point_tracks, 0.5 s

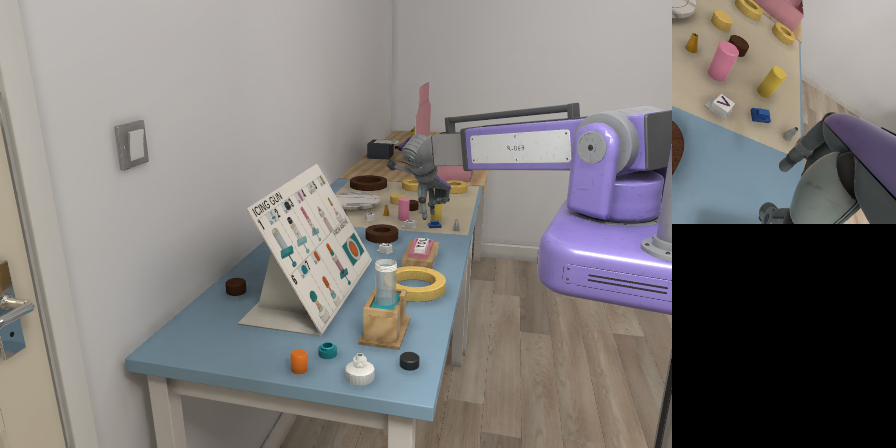R 267 -33 1660, 1 95 31, 57 -26 78, 18, tips 15 22 122, 15 73 123, 7 36 87, -8 32 78, -18 32 70. Base. Camera 597, -2 -95 -32
0: (429.4, 170.6, 1.623)
1: (424.9, 213.1, 1.646)
2: (430.8, 209.8, 1.675)
3: (0.015, 0.022, 0.122)
4: (0.015, 0.073, 0.123)
5: (0.007, 0.036, 0.087)
6: (-0.008, 0.032, 0.078)
7: (-0.018, 0.032, 0.070)
base: (0.000, 0.000, 0.000)

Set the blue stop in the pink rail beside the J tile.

0: (434.1, 164.1, 1.736)
1: (427.2, 203.0, 1.769)
2: (438.5, 201.8, 1.779)
4: (0.015, 0.074, 0.123)
6: (-0.009, 0.031, 0.077)
7: (-0.018, 0.033, 0.071)
